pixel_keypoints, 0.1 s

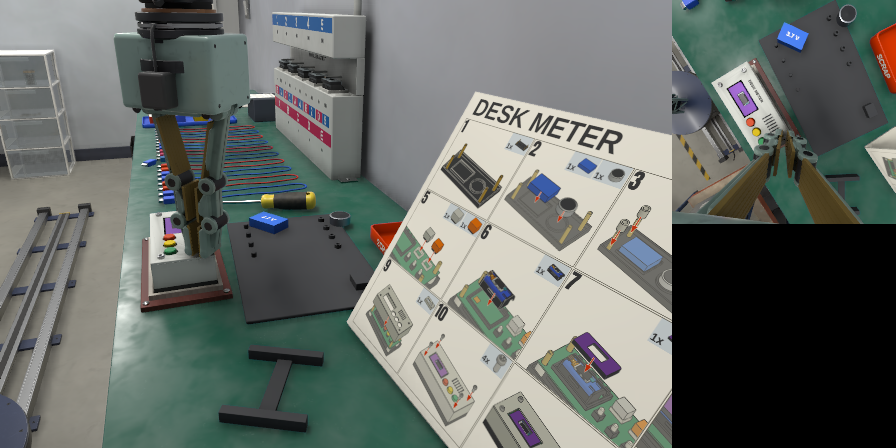R -170 15 631, -2 92 40, 95 14 -29, 8. Base. Camera 346, 1 -92 -40

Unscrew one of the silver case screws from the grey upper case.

R357379500357517493375517507 B500500500
